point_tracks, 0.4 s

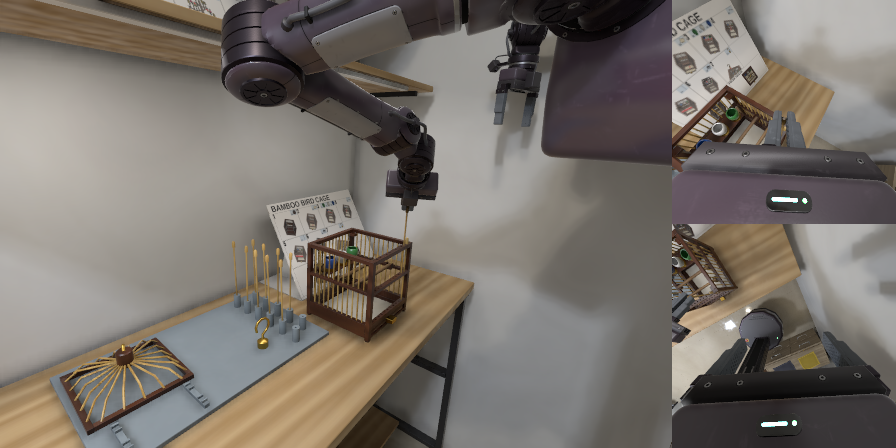R 463 -269 868, -4 96 27, 86 -10 50, 110. L 180 -47 833, 11 43 90, 98 9 -17, 7. Base. Camera 487, 4 -96 -27
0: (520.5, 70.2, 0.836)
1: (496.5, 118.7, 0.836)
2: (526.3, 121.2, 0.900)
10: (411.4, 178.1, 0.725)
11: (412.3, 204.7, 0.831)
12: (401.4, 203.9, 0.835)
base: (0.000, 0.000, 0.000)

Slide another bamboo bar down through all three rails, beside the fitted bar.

0: (520.5, 70.1, 0.836)
1: (496.5, 118.7, 0.836)
2: (526.3, 121.1, 0.900)
10: (409.2, 200.5, 0.739)
11: (409.9, 223.8, 0.845)
12: (400.2, 223.0, 0.849)
